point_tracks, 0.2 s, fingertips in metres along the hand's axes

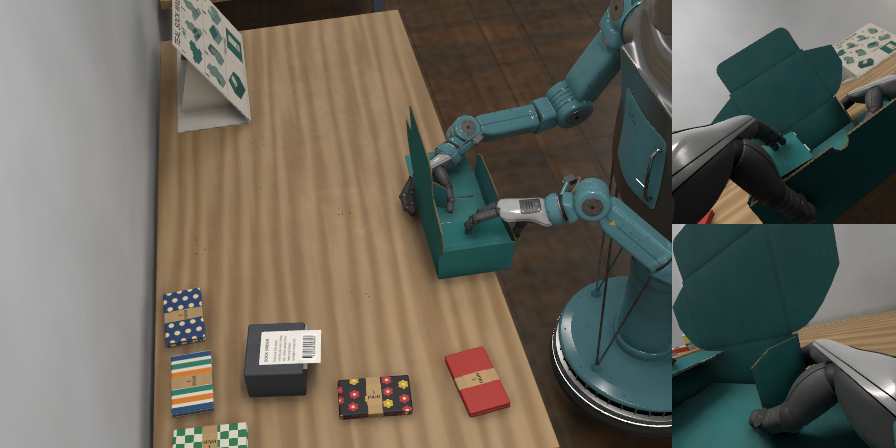R 214 -34 1891, 6 96 -29, -98 0 -19, 68, tips 27 5 124, 21 91 125, 4 87 125. L 324 15 1747, -41 52 75, 91 24 34, 90, tips 15 6 124, 22 -98 125, 4 -99 125. Base. Camera 2119, -7 -70 -71
0: (424.6, 158.5, 1.925)
1: (448.0, 208.0, 1.899)
2: (410.5, 208.0, 1.882)
3 thumb: (0.027, 0.005, 0.124)
4 index: (0.021, 0.091, 0.125)
5 middle: (0.004, 0.087, 0.125)
10: (523.2, 199.6, 1.657)
11: (511.8, 236.4, 1.766)
12: (467.4, 224.2, 1.729)
13 thumb: (0.015, 0.006, 0.124)
14 index: (0.022, -0.098, 0.125)
15 middle: (0.004, -0.099, 0.125)
base: (0.000, 0.000, 0.000)

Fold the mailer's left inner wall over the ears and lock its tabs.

0: (424.8, 160.4, 1.927)
1: (448.0, 210.1, 1.904)
2: (410.9, 210.1, 1.886)
3 thumb: (0.015, 0.005, 0.124)
4 index: (0.021, 0.089, 0.125)
10: (506.0, 190.3, 1.647)
11: (516.0, 229.8, 1.744)
12: (465.7, 225.9, 1.737)
13 thumb: (0.016, 0.004, 0.125)
14 index: (0.021, -0.098, 0.125)
15 middle: (0.004, -0.098, 0.125)
